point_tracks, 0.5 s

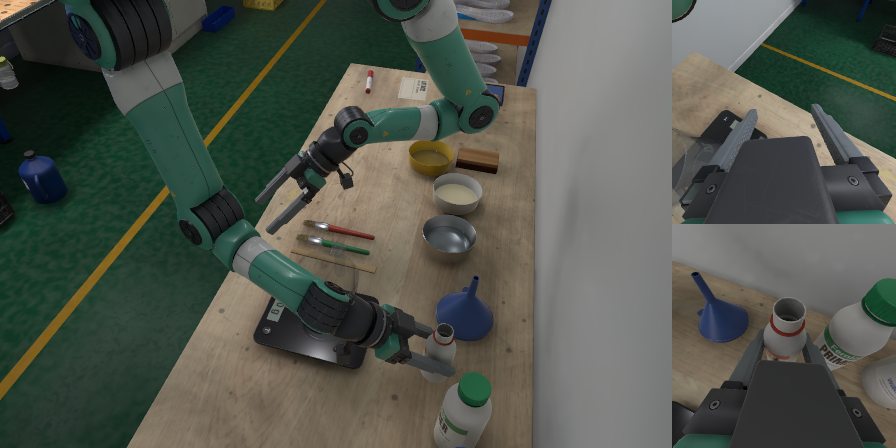R 181 220 824, 82 40 42, 3 69 -72, 49. L -138 -22 980, -70 65 30, -34 -66 67, 80. Base. Camera 837, 0 -71 -70
0: (387.5, 331.8, 0.773)
1: (438.6, 335.9, 0.849)
2: (446.5, 372.2, 0.799)
10: (307.2, 171.3, 0.945)
11: (260.4, 196.4, 1.014)
12: (272.5, 228.9, 0.947)
base: (0.000, 0.000, 0.000)

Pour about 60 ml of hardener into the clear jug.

0: (347.4, 298.9, 0.767)
1: (403.9, 326.4, 0.822)
2: (408.1, 349.7, 0.766)
10: (307.0, 171.2, 0.945)
11: (260.3, 196.4, 1.014)
12: (272.5, 228.9, 0.947)
